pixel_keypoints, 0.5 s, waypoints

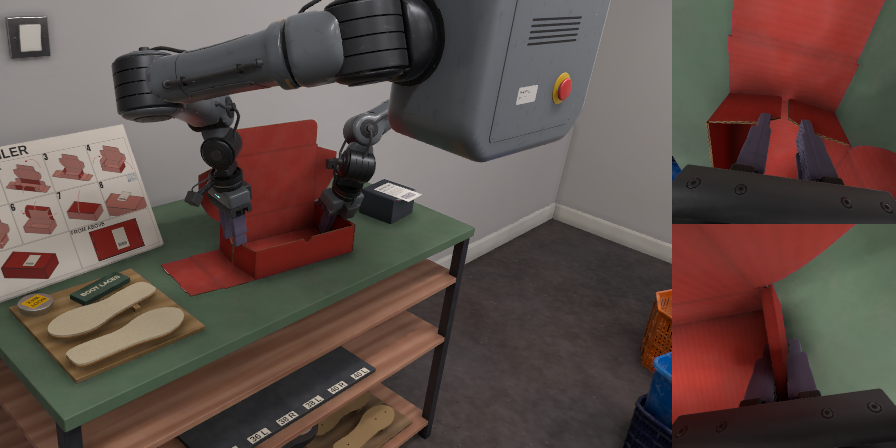R -20 8 1589, -32 67 67, 78 -21 59, 13. L -217 25 1398, 4 85 53, -62 -39 68, 31. Base. Camera 707, 9 -90 -42

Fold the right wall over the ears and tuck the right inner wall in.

R510469504484511509493507507 L392450501394515503407531500 B500500500
